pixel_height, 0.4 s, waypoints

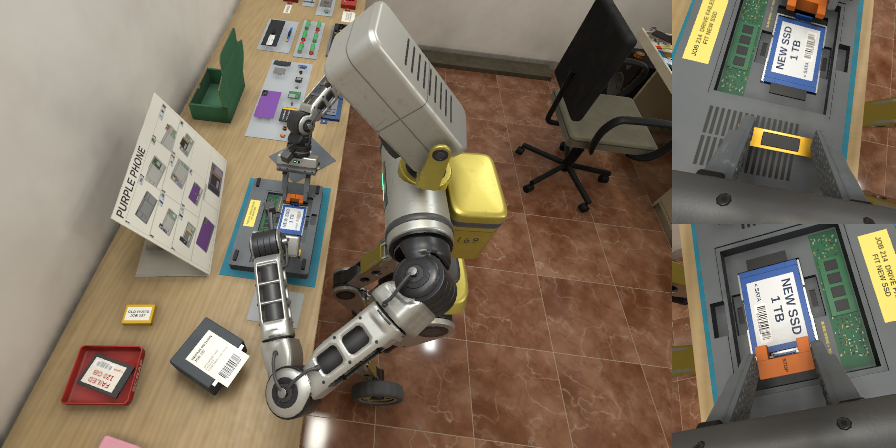R -64 898 733, -6 85 -52, -99 0 12, 49. L -86 871 548, 7 83 55, 99 0 -11, 54. Base. Camera 951, 5 82 58, 100 -6 0

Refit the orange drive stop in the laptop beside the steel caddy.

R295195049500499500492 L281242080 B500500500
